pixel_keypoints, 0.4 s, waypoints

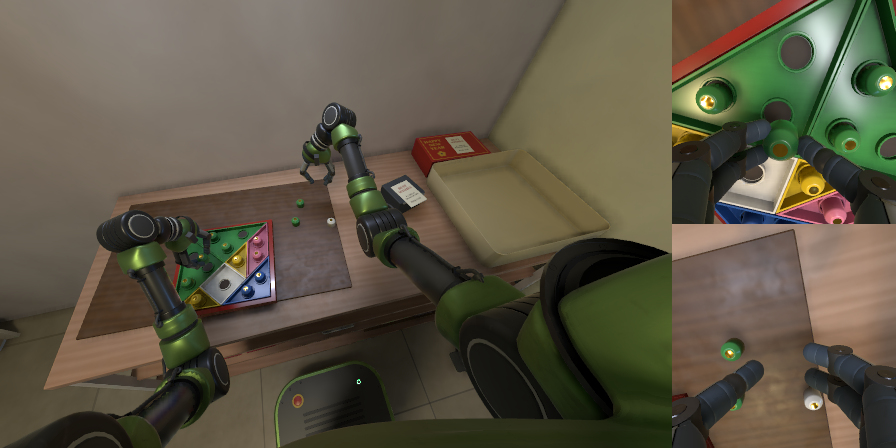R -61 -156 852, 0 59 81, 100 -5 4, 32, tips 0 -25 145, 12 24 147, -12 24 147. L -396 95 710, 1 59 81, 36 -75 55, 20, tips 0 18 145, 12 -19 147, -12 -19 147. Base. Camera 714, 0 -60 -80

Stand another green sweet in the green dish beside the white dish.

R480391500477433500488432500t500501500i500499500m500500500 L342513499366542493360553504t500492497i500507498m500508497 B500500500
